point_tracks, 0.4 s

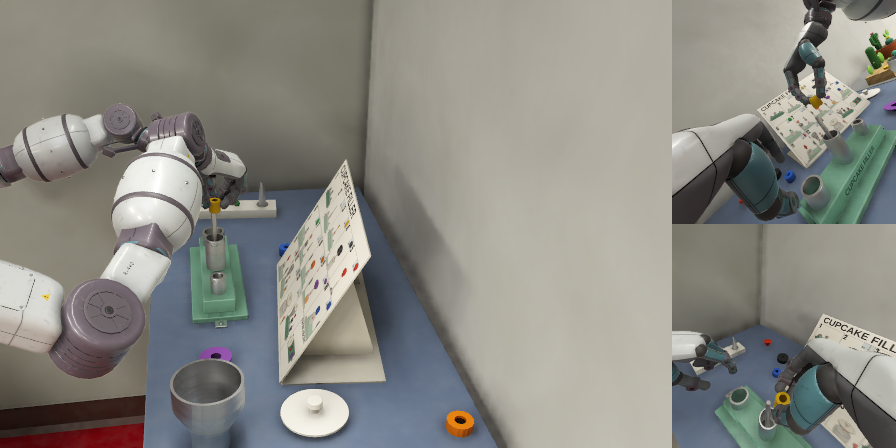R -261 -54 1604, -24 67 70, 84 -22 49, 17, tips 22 37 153, 34 75 155, 9 74 155. L -329 -70 1779, 41 87 28, -86 26 44, 32, tips 21 -22 153, 22 -94 155, 9 -54 93. Base. Camera 914, 3 -89 -45
0: (221.8, 157.8, 1.519)
1: (206.8, 200.0, 1.595)
2: (222.6, 196.6, 1.613)
3: (0.022, 0.037, 0.153)
4: (0.034, 0.075, 0.155)
5: (0.009, 0.074, 0.155)
10: (174.7, 149.4, 1.746)
11: (189.8, 197.0, 1.791)
12: (206.6, 191.0, 1.768)
13: (0.021, -0.022, 0.153)
14: (0.022, -0.094, 0.155)
15: (0.009, -0.054, 0.093)
base: (0.000, 0.000, 0.000)

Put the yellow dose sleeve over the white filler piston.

0: (221.3, 160.5, 1.522)
1: (209.6, 201.6, 1.601)
2: (219.1, 199.5, 1.612)
3: (0.022, 0.045, 0.151)
4: (0.033, 0.071, 0.153)
5: (0.009, 0.070, 0.153)
10: (174.7, 149.3, 1.745)
11: (189.8, 197.0, 1.790)
12: (206.6, 191.0, 1.767)
14: (0.022, -0.093, 0.155)
15: (0.009, -0.054, 0.092)
